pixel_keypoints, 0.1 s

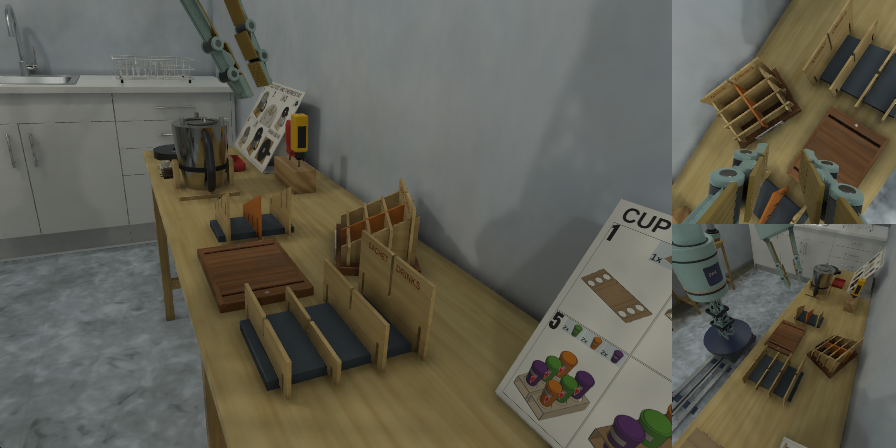R -146 -246 776, 36 79 50, -58 61 -54, 36. Base. Camera 440, 4 -93 -38

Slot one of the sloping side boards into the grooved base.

R382184537429275529405296551 B500500500
